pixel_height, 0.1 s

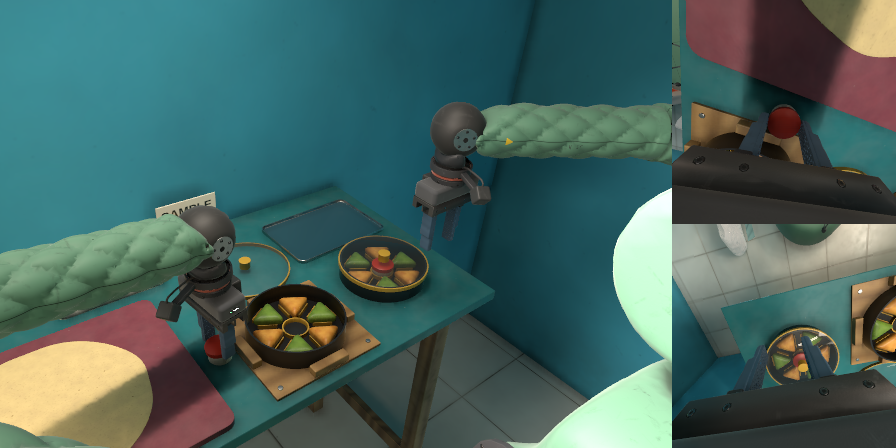R 215 540 829, 0 100 0, -79 0 -62, 48. L -152 645 653, 3 100 4, -72 0 69, 43. Camera 682, 3 53 85, 100 -6 0

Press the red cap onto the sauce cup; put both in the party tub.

R436237142500500500500 L218344030496500504490
